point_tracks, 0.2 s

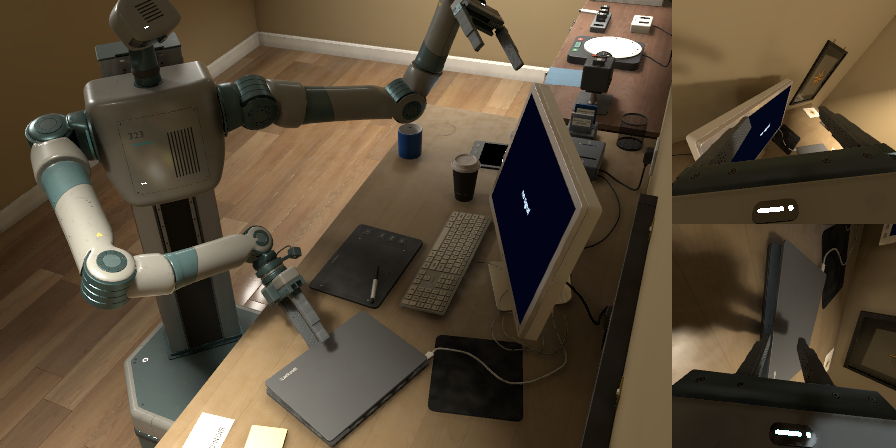R -42 259 1588, 56 82 -7, 41 -36 -84, 50. L 371 -388 1611, 23 80 -55, -79 -18 -59, 128. Camera 1199, -6 -81 -59
0: (286.7, 293.8, 1.597)
1: (310.4, 341.4, 1.617)
2: (322.6, 334.5, 1.558)
10: (479.3, 19.4, 1.677)
11: (475.5, 42.5, 1.568)
12: (517.8, 63.3, 1.655)

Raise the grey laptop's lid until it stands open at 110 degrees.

0: (286.8, 291.5, 1.591)
1: (310.9, 339.3, 1.610)
2: (322.9, 332.2, 1.552)
